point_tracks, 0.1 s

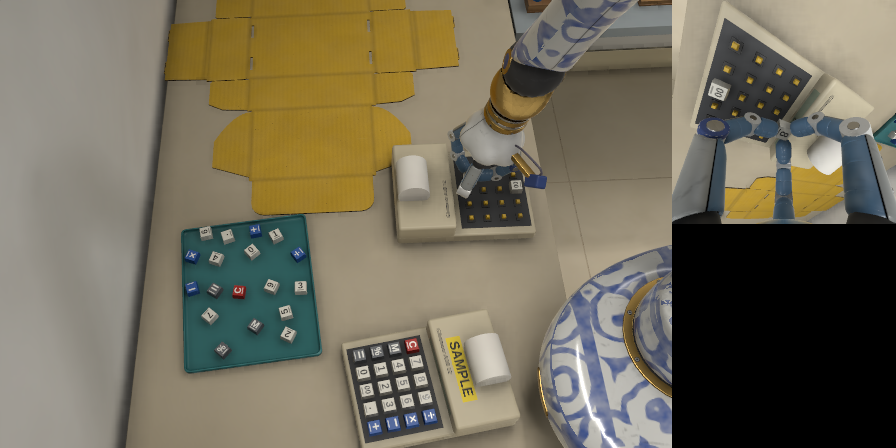R 203 -70 1058, -15 48 86, -99 -3 -15, 17, tips 0 -16 132, 15 8 132, -15 8 133. Base. Camera 974, -4 -47 -88
0: (495.6, 130.0, 0.955)
1: (479.8, 177.5, 1.061)
2: (456.7, 176.5, 1.055)
3: (0.000, -0.016, 0.132)
4: (0.015, 0.008, 0.132)
5: (-0.015, 0.008, 0.133)
base: (0.000, 0.000, 0.000)

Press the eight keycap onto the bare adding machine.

0: (496.0, 137.1, 0.970)
1: (475.0, 182.6, 1.076)
2: (461.6, 182.0, 1.073)
3: (0.000, -0.013, 0.130)
4: (0.009, 0.006, 0.128)
5: (-0.008, 0.005, 0.129)
